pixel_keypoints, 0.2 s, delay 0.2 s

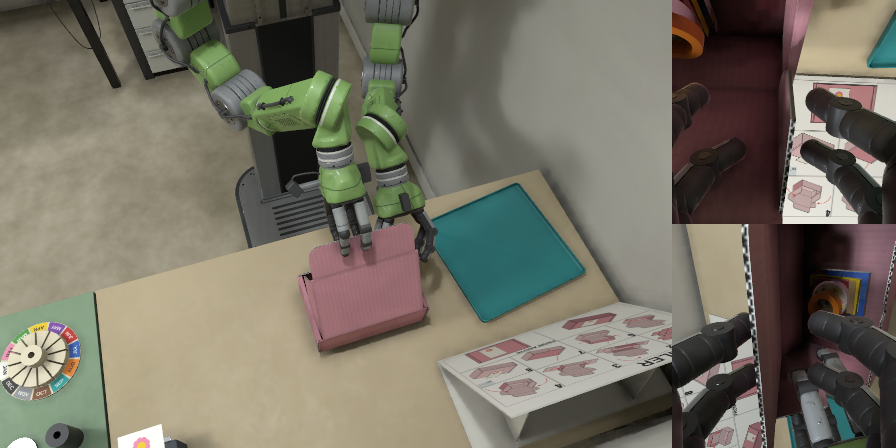R 26 29 922, 17 87 46, -26 -41 88, 30, tips 19 -23 146, 18 23 147, -18 23 146, -18 -23 147. L 145 62 1006, 25 93 27, 94 -30 17, 58, tips 19 20 147, 18 -54 151, -18 -32 147, -18 19 147. Base. Camera 1826, 1 -48 -88

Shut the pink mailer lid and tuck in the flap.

R503431500517531502510515497t500506501i500495500m500495500r500506500 L559453499595528500550552497t500500500i500479494m500500500r500500500 B500500500
